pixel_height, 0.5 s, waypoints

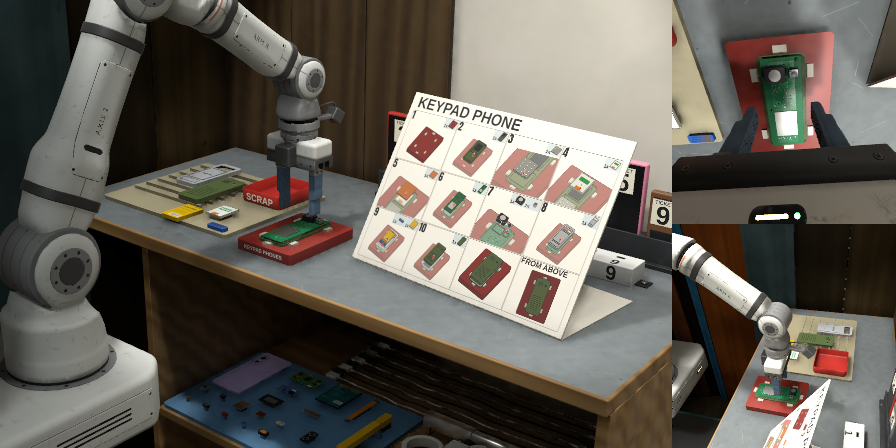R -60 593 1677, 0 100 0, 77 0 -64, 58. Camera 665, 0 35 94, 100 -1 0

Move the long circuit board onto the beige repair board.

R299220040
